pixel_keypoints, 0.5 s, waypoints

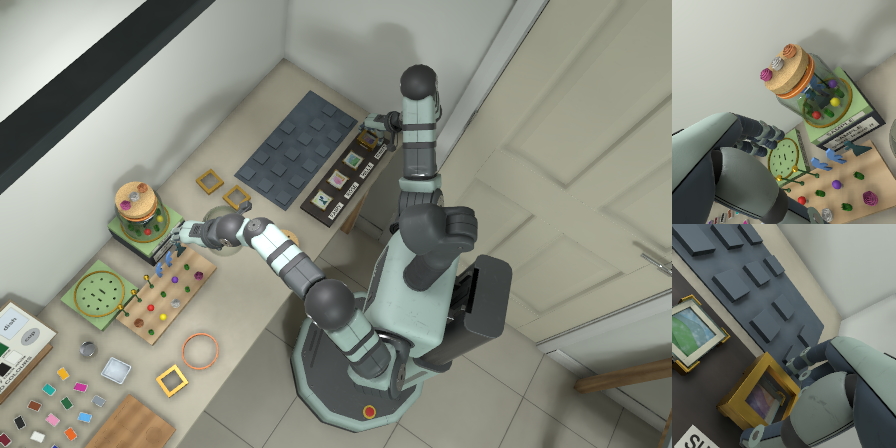R 107 -277 1751, -13 39 91, -82 -56 13, 38, tips 13 4 105, 13 71 105, 5 38 53, -9 36 47. L -328 40 1314, -14 39 91, 95 31 1, 81, tips 13 10 103, 18 -89 104, 3 -89 105, -11 -90 102. Base. Camera 1526, 14 -39 -91

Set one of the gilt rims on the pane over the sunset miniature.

R539338503537375503526364502t500512500i501489499m500500500r500500500 L358494500
